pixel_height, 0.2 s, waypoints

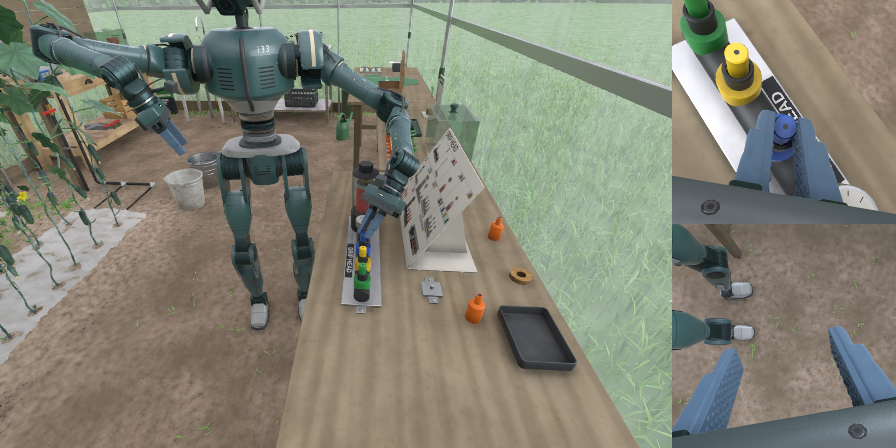R -425 344 894, 41 90 12, 29 -1 -96, 66. L 73 541 755, -50 75 -43, -65 0 76, 15. Base. Camera 648, -1 56 83, 100 1 0

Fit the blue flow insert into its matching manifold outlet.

R180145302500502501500 L364234098501501498493 B500500500
